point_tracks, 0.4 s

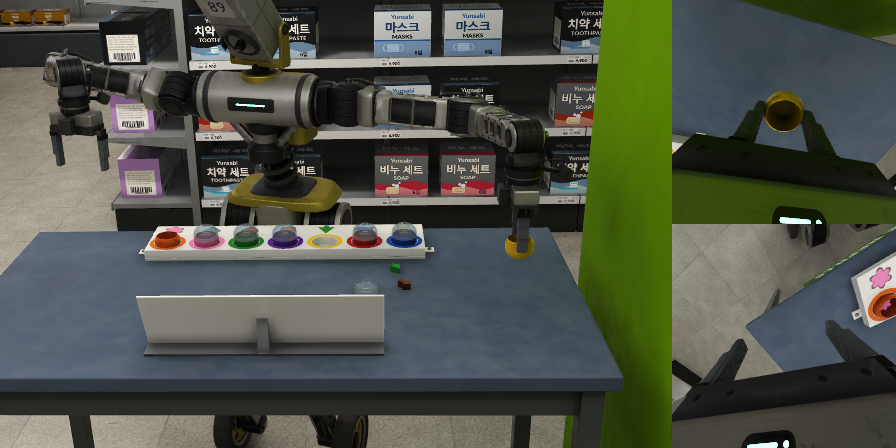R -580 -140 1970, 2 93 38, 93 12 -34, 110. L 357 31 1677, 3 92 38, -5 38 -92, 52. Base. Camera 779, -2 -92 -38
0: (74.4, 110.5, 1.925)
1: (57.9, 159.1, 1.992)
2: (105.4, 164.4, 1.948)
10: (521.7, 180.5, 1.632)
11: (521.4, 246.2, 1.644)
12: (515.8, 231.4, 1.711)
base: (0.000, 0.000, 0.000)

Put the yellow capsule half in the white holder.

0: (74.4, 110.6, 1.925)
1: (57.9, 159.2, 1.992)
2: (105.5, 164.3, 1.949)
10: (476.0, 161.2, 1.659)
11: (473.6, 225.5, 1.674)
12: (474.1, 212.3, 1.736)
